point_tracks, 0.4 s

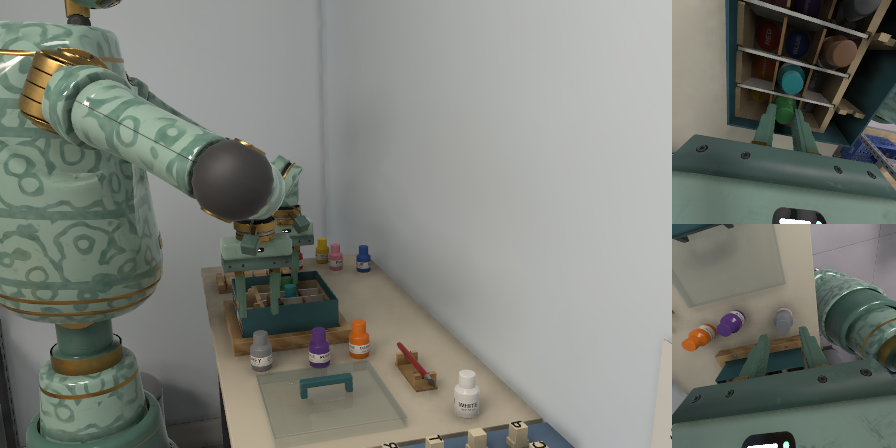R -129 139 1067, 1 97 24, -97 7 -25, 42. L -102 112 1311, 2 97 24, -97 8 -24, 23. Base. Camera 1299, -2 -97 -24
0: (254.8, 237.2, 1.038)
1: (276.0, 304.7, 1.075)
2: (239.2, 308.6, 1.059)
10: (283.1, 220.7, 1.282)
11: (275.0, 278.6, 1.306)
12: (295.5, 276.5, 1.316)
base: (0.000, 0.000, 0.000)

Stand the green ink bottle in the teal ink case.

10: (283.5, 222.6, 1.283)
11: (276.7, 280.4, 1.307)
12: (294.9, 278.5, 1.316)
